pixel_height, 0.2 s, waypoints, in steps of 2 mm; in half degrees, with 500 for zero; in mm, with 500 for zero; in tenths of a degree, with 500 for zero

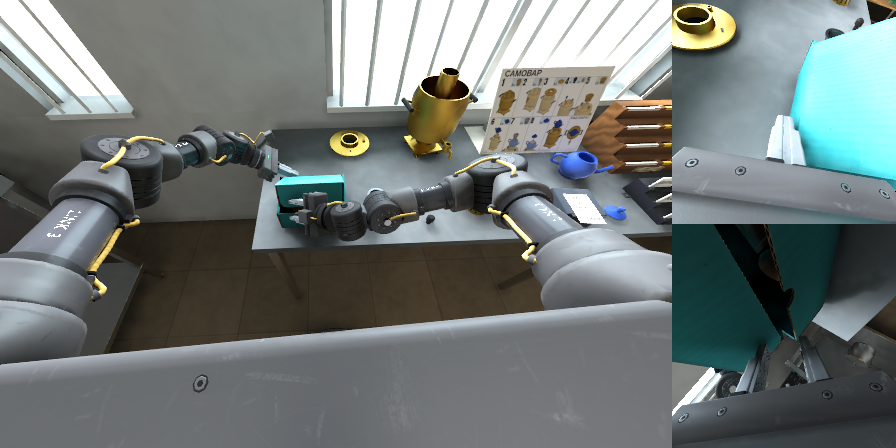R -122 531 385, -73 48 49, 3 74 -67, 38. L -146 569 564, 77 63 10, 13 0 -99, 0. Base. Camera 1428, 0 84 53, 100 0 0

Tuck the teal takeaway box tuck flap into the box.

R294215438499500500499 L293174430500500500501 B500500500
